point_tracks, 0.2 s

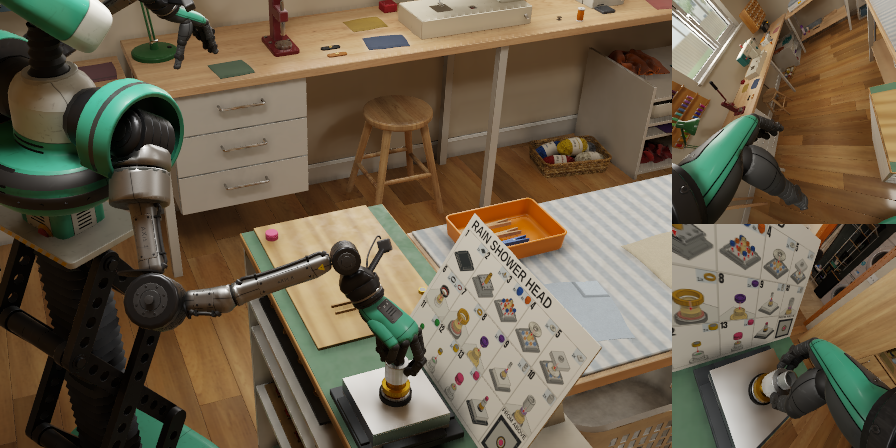R 110 245 1529, 0 83 56, 83 32 -46, 35, tips 15 21 124, 24 70 125, 6 72 125, -10 41 57, -22 41 51. L -327 -391 2000, 0 83 56, -61 44 -66, 96, tips 15 12 123, 21 -106 124, 4 -106 125, -13 -107 122, -28 -104 102. Base. Camera 1189, 0 -83 -56
0: (399.8, 308.1, 1.462)
1: (383.6, 354.2, 1.542)
2: (410.1, 366.2, 1.516)
3: (0.015, 0.021, 0.124)
4: (0.024, 0.070, 0.125)
5: (0.006, 0.072, 0.125)
6: (-0.010, 0.041, 0.057)
7: (-0.022, 0.041, 0.051)
10: (190.0, 5.2, 1.933)
11: (176.7, 63.2, 1.961)
12: (212.2, 47.7, 2.038)
13: (0.015, 0.012, 0.123)
14: (0.021, -0.106, 0.124)
15: (0.004, -0.106, 0.125)
16: (-0.013, -0.107, 0.122)
17: (-0.028, -0.104, 0.102)
base: (0.000, 0.000, 0.000)

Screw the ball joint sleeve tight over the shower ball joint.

0: (400.3, 308.5, 1.462)
1: (391.0, 353.8, 1.543)
2: (402.6, 367.6, 1.514)
3: (0.016, 0.033, 0.122)
4: (0.024, 0.066, 0.124)
5: (0.006, 0.066, 0.123)
6: (-0.011, 0.042, 0.056)
7: (-0.021, 0.041, 0.052)
10: (190.1, 5.3, 1.933)
11: (176.7, 63.2, 1.961)
12: (212.3, 47.7, 2.038)
